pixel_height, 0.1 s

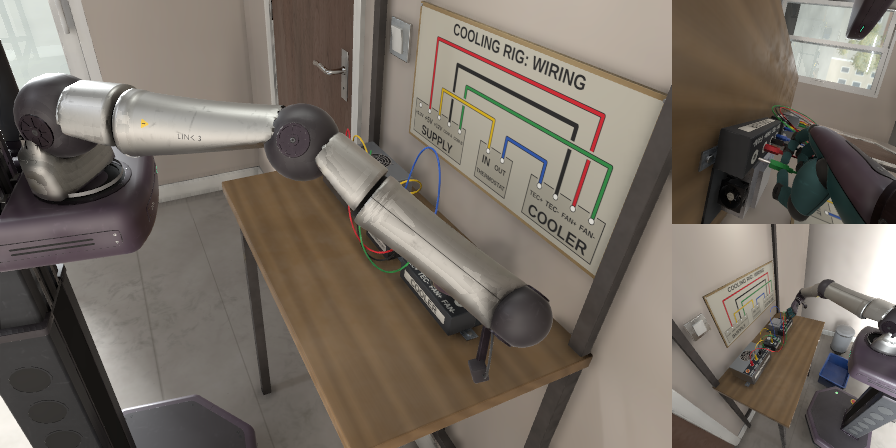R 223 573 650, 46 50 73, -85 0 53, 1, tips 18 35 106, 20 56 108, 6 45 63, -10 43 56, -22 42 51. Base. Camera 660, 0 58 81, 100 0 0

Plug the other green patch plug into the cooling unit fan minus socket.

R463278081500500500499t501509496i500491495m500500501r500500500l501499500 B500500500
